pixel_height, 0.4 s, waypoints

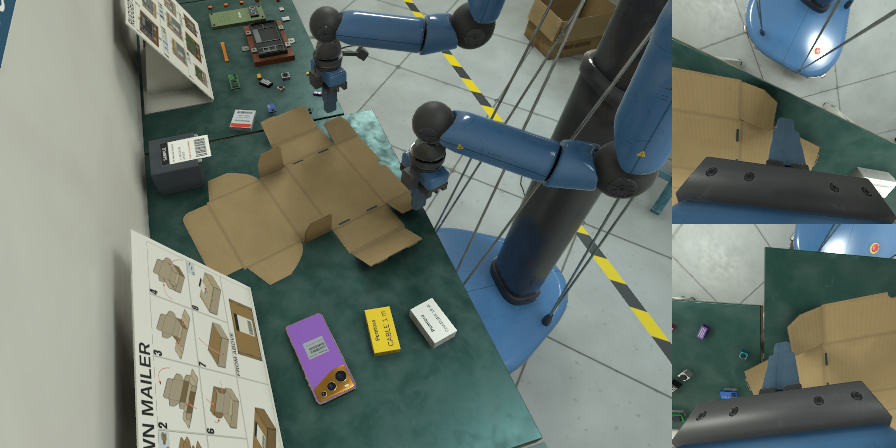R -28 802 993, 1 100 -1, 51 -2 -86, 0. L 166 804 670, 0 100 0, 52 0 -86, 0. Base. Camera 870, -1 80 61, 100 2 0

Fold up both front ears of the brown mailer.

R328116030501499500500 L415210032499500500501 B500500500
